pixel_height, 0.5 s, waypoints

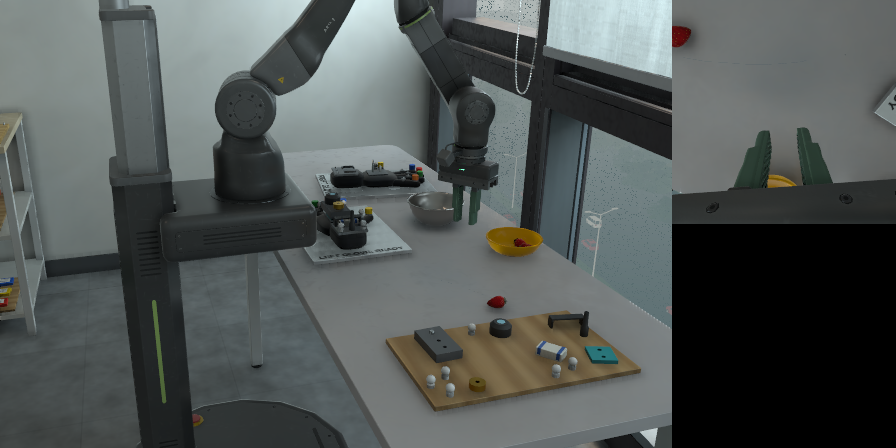R 263 511 1391, 0 100 1, -80 -1 60, 24. Base. Camera 637, 0 35 94, 100 0 0

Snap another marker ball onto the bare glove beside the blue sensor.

R501261105499513500500 B500500500
